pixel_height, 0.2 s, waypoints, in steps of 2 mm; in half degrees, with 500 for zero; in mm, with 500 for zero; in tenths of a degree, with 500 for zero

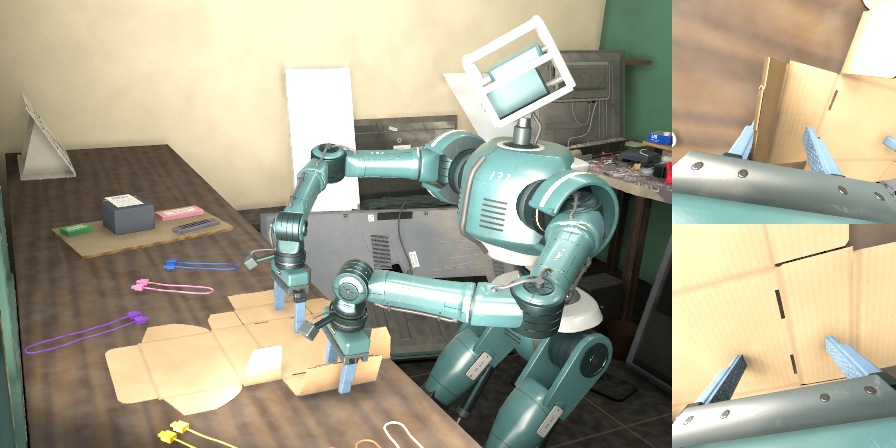R -81 701 1462, 0 100 0, -42 0 91, 110. L 27 683 1181, -10 98 20, -39 -22 89, 56. Base. Camera 1516, 1 31 95, 100 -3 0

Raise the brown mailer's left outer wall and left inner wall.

R288322399500500499500 L332369417501500500499 B500500500
